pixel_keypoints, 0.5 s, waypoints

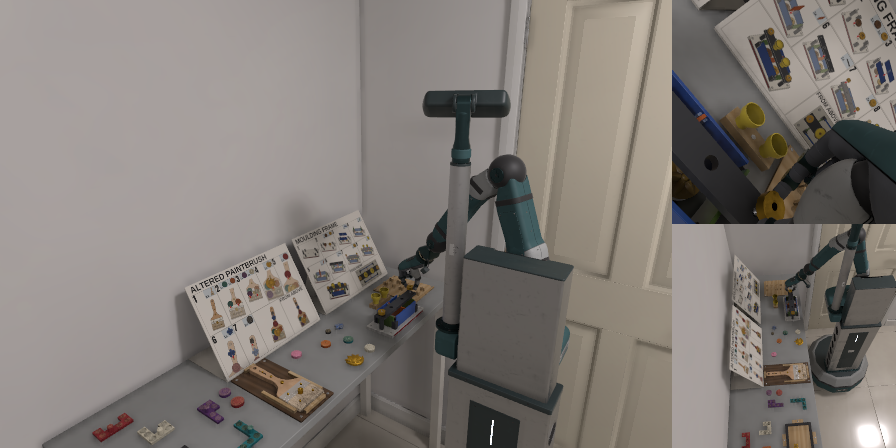R 270 224 1686, 15 87 47, -79 -18 59, 10, tips 15 29 124, 16 64 125, 7 45 63. Base. Camera 870, -3 -94 -33

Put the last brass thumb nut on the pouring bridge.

R570550500575592502570590498t501509498i501491498m500500500 B500500500
